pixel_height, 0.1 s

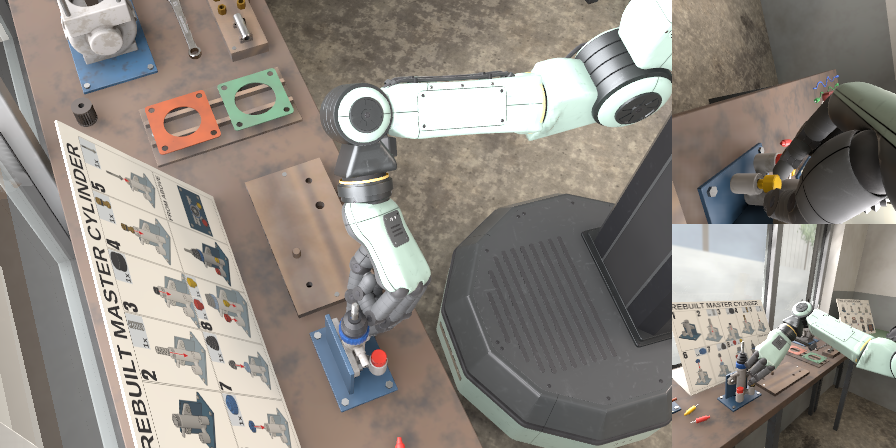R 33 911 373, -37 83 -42, 72 -3 -70, 3, tips 19 41 148, 22 72 150, 8 53 79, -14 51 70. Camera 985, 0 87 49, 100 1 0

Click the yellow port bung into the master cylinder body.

R365317070500500499497t501508498i501492498m500501499r500500498
